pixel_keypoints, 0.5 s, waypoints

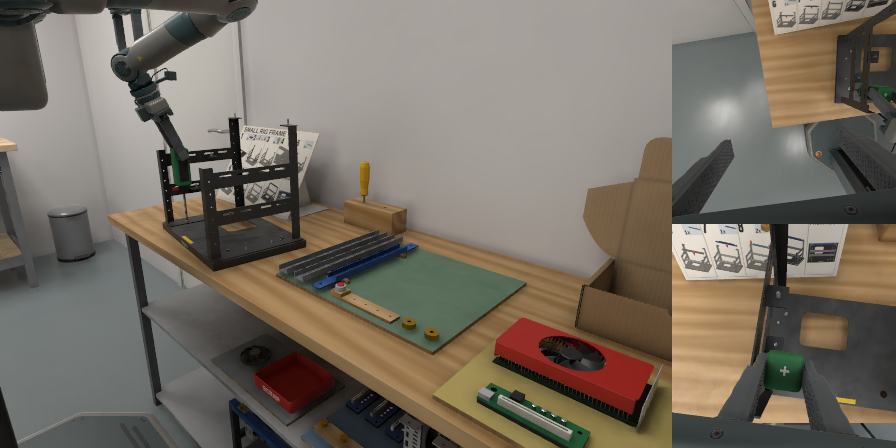R -445 -201 1223, 29 78 55, 60 30 -74, 42. L -633 -525 1325, 0 95 31, 70 22 -68, 128. Base. Camera 1219, 0 -95 -31

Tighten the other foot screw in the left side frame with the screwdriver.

R324340503342395499348401506 L290183501 B500500500
